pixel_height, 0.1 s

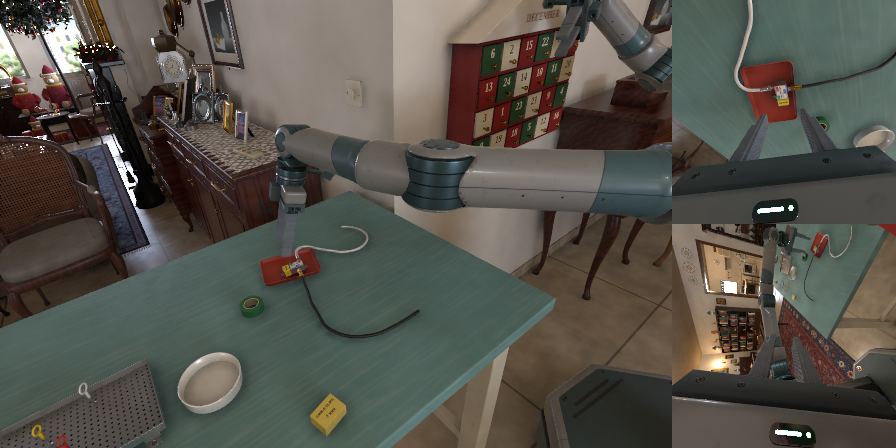R 531 117 944, -58 39 -72, 28 92 27, 30. L -174 482 726, -25 97 -8, 30 0 -95, 60. Camera 580, -5 51 86, 100 9 0

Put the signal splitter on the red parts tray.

R561043463 L280228142500500500500
